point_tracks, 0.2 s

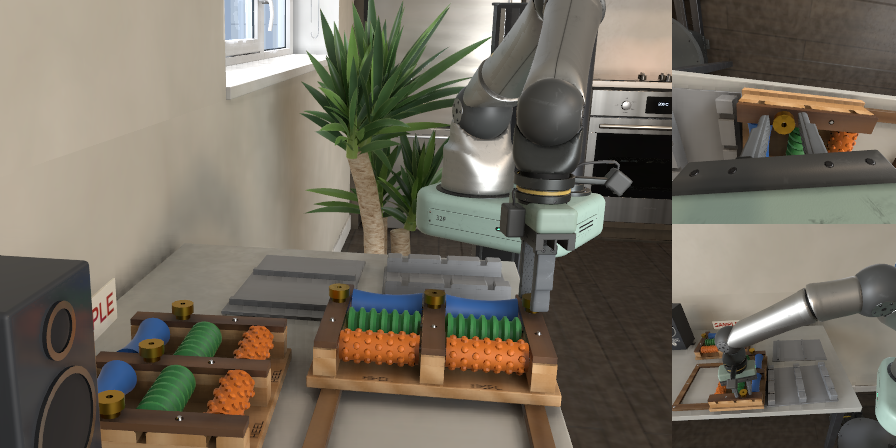R 243 87 922, -2 97 26, 7 26 -96, 35. Base. Camera 409, 2 -97 -26
0: (541.2, 198.6, 0.892)
1: (525.7, 286.4, 0.949)
2: (540.2, 301.9, 0.896)
base: (0.000, 0.000, 0.000)

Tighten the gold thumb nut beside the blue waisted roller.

0: (541.4, 198.0, 0.891)
1: (517.1, 286.8, 0.944)
2: (549.6, 300.4, 0.899)
